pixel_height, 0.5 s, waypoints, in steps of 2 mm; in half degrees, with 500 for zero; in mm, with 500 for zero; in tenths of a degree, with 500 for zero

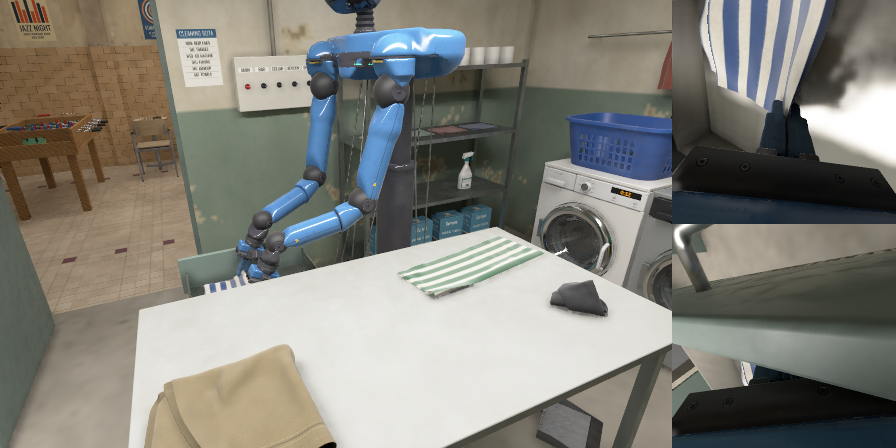R -389 746 1306, -43 88 -18, 82 47 34, 6. L -307 747 1113, -43 88 -18, 82 47 34, 7. Base. Camera 1476, -1 39 92, 100 3 0

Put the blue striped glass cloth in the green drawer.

R241271366501500498515 L253300365501500499515 B500500500
